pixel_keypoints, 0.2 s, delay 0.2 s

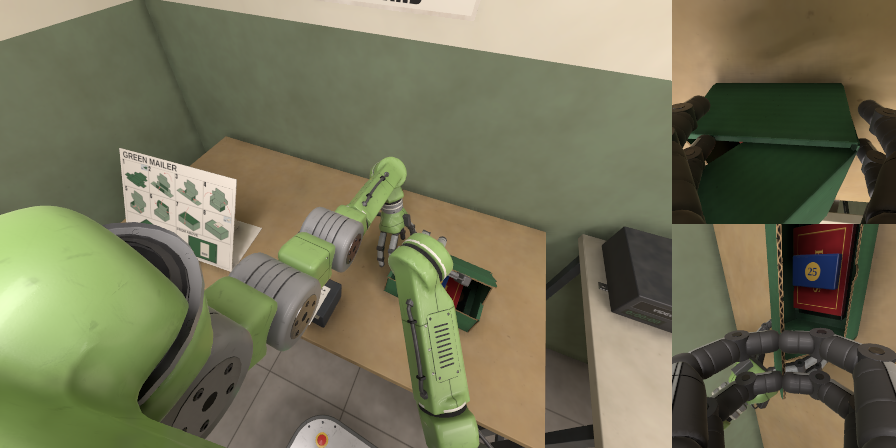R 208 79 687, 32 7 94, -39 92 6, 0, tips 18 -9 130, 18 4 128, -18 5 128, -18 -8 130. L 188 79 889, 22 82 53, 59 -54 60, 120, tips 18 68 147, 18 -68 146, -18 -70 146, -18 71 146. Base. Camera 814, 0 -64 -77

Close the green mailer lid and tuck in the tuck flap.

R583560517589545512584561514t500501500i500500501m500498500r500504498 L556492505571521505550563508t500500500i500500500m500506502r500493502 B500500500
